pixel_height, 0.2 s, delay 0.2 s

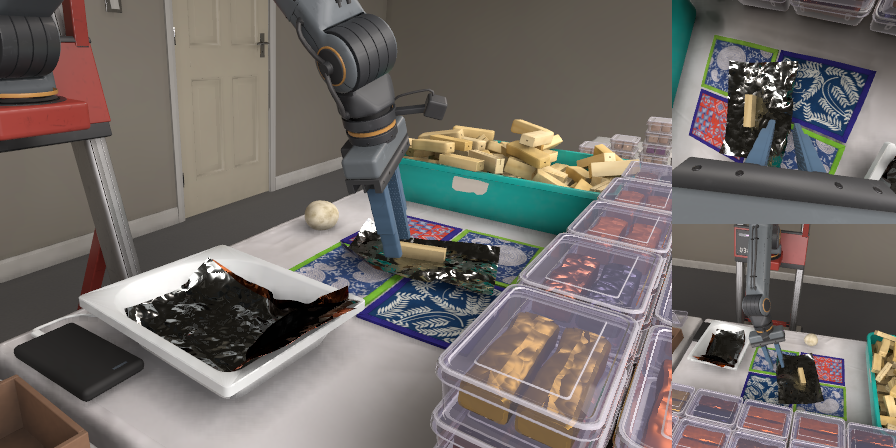R 100 279 709, 28 94 20, -36 30 -89, 33. Camera 352, 1 34 94, 100 -4 0

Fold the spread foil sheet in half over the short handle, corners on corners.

R389254058533498492500
